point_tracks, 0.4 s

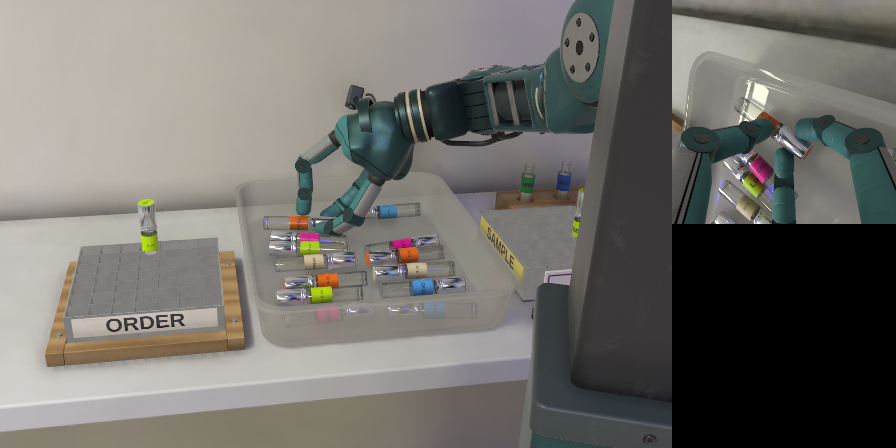R -18 -11 962, -57 71 42, 82 56 15, 23, tips 0 -20 152, 17 10 152, -16 9 152. Base. Camera 427, 1 -90 -43
0: (378.5, 138.6, 0.911)
1: (305.1, 203.8, 0.959)
2: (334.3, 223.8, 0.965)
3: (0.000, -0.020, 0.152)
4: (0.017, 0.010, 0.152)
5: (-0.016, 0.009, 0.152)
base: (0.000, 0.000, 0.000)

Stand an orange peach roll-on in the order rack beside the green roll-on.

0: (378.6, 141.3, 0.912)
1: (303.6, 206.8, 0.956)
2: (335.8, 227.9, 0.965)
4: (0.018, 0.010, 0.152)
5: (-0.020, 0.011, 0.153)
